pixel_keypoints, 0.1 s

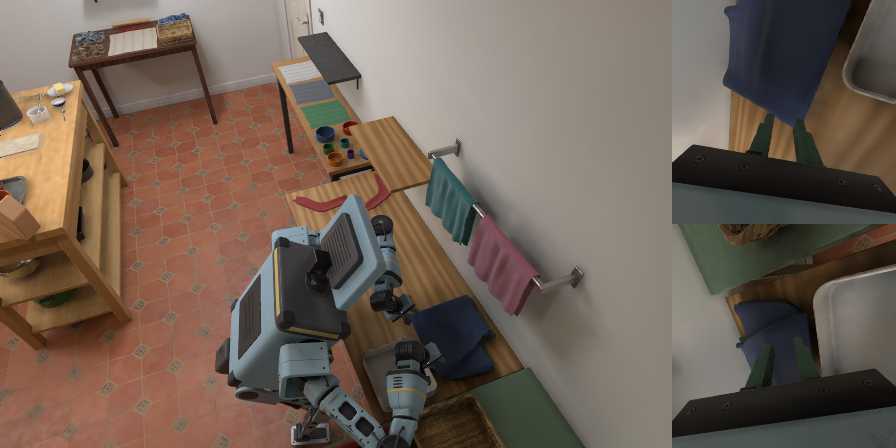R 361 493 1535, 61 39 69, -73 62 29, 28. L 297 349 1681, 63 36 69, -70 64 30, 28. Base. Camera 2349, -4 -68 -73

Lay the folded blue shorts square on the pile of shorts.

R587691494606697496594707494 L560615492569634493579624495 B500500500
